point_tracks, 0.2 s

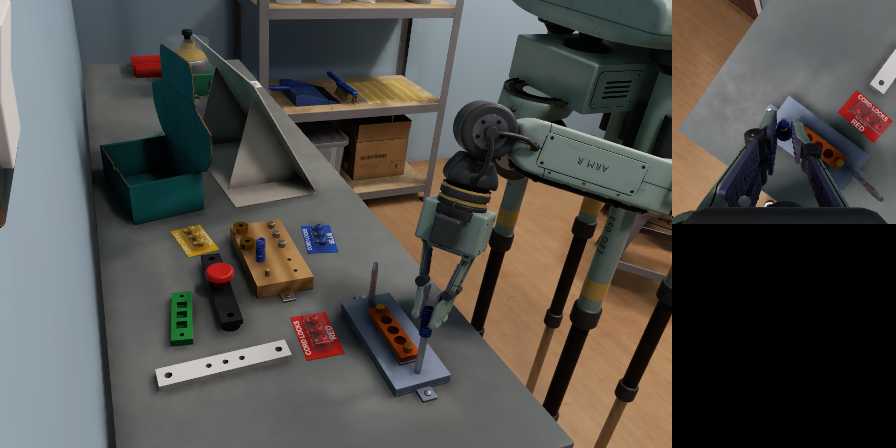R 127 114 764, -22 94 27, -85 -32 42, 16. Base. Camera 611, 7 -86 -51
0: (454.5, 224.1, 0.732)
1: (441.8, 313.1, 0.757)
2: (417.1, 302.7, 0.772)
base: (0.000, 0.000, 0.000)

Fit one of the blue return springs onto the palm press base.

0: (454.2, 225.5, 0.733)
1: (439.1, 313.3, 0.759)
2: (419.2, 304.8, 0.771)
